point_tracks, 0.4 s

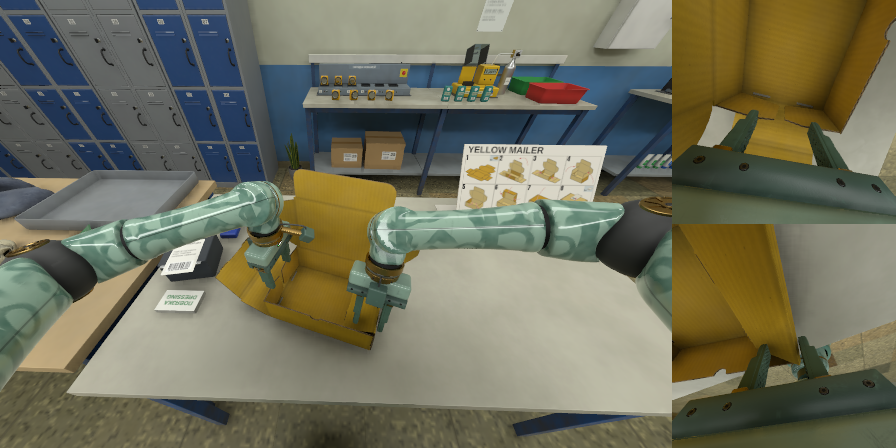R 68 201 467, -14 91 40, 95 24 -21, 40. L -141 113 549, 1 72 69, -31 66 -69, 70. Base. Head 5 43. Camera 1323, 0 -74 -67
0: (380.6, 272.1, 0.419)
1: (353.8, 314.5, 0.473)
2: (382.1, 324.1, 0.461)
10: (267.1, 235.5, 0.467)
11: (268.3, 284.6, 0.518)
12: (286.1, 255.2, 0.580)
base: (0.000, 0.000, 0.000)
head: (0.092, 0.742)

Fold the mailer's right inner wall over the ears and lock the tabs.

0: (378.5, 278.5, 0.444)
1: (360.5, 322.2, 0.492)
2: (380.4, 327.9, 0.481)
10: (268.9, 239.3, 0.478)
11: (269.2, 287.9, 0.527)
12: (286.9, 258.6, 0.591)
